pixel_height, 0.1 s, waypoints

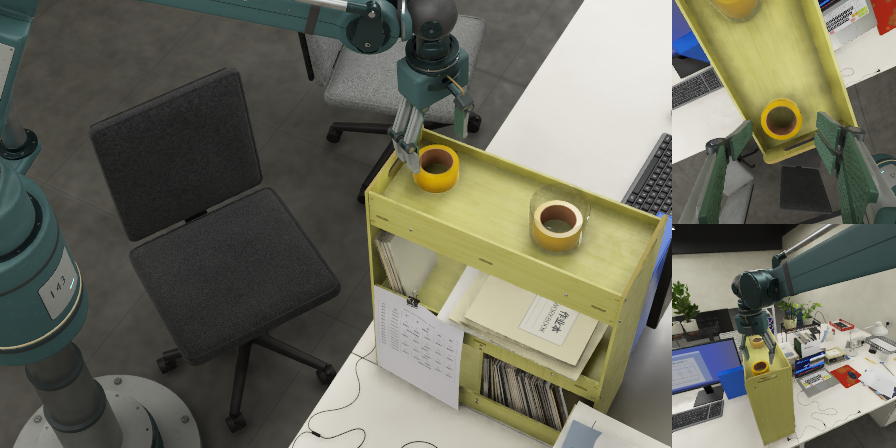R 82 1482 1336, 2 100 -1, -83 1 -55, 106. Camera 1583, -5 79 61, 100 7 0

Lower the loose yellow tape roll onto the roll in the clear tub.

R436150070501500502500
